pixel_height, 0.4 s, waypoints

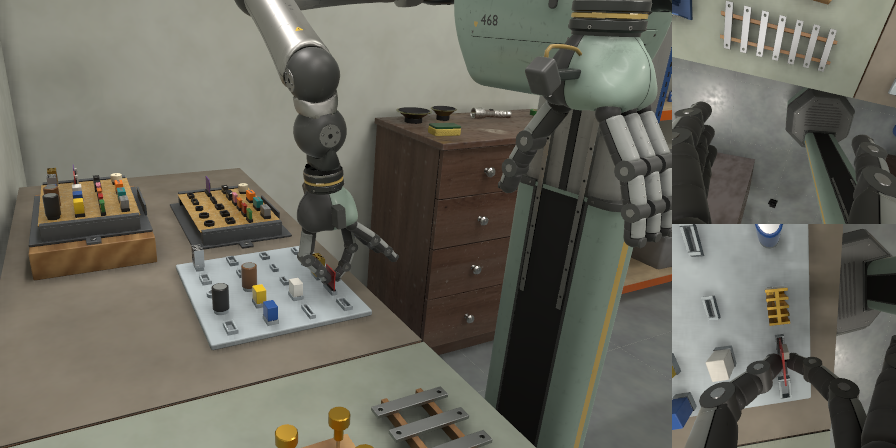R 5 399 798, 10 99 5, 90 -11 41, 1, tips 0 -10 145, 23 99 133, 0 9 148, -23 102 129. L 229 161 491, 1 100 0, -55 1 84, 126, tips 0 76 145, 23 -74 147, 0 -74 147, -23 -74 147. Base. Camera 433, 1 37 93, 100 -3 0

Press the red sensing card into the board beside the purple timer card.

R330261051500500500499t500522486i500493506m500466477r500492507 L572197272500500500500 B500500500
